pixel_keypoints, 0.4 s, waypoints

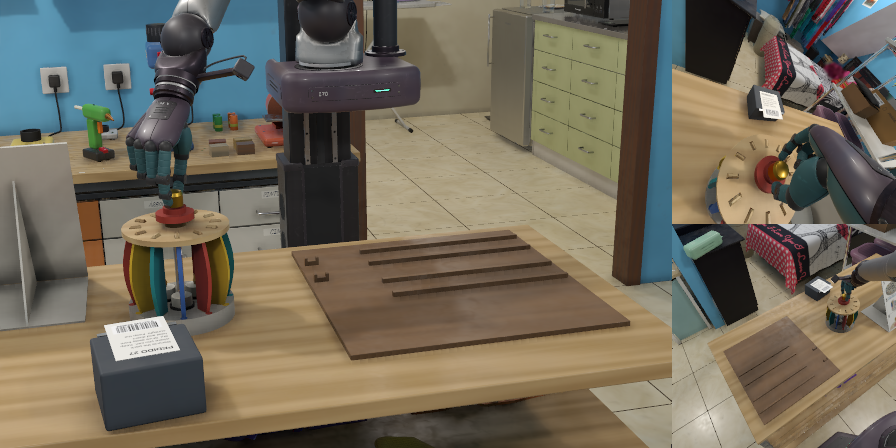R -237 -43 1375, 2 95 30, -29 30 -91, 19, tips 12 23 124, 19 69 125, 7 45 69, -10 41 62, -22 41 57. Base. Camera 561, -3 -95 -30

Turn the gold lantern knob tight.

R330332500339452494333456506t492516499i508484498m500500499l500500500 B500500500
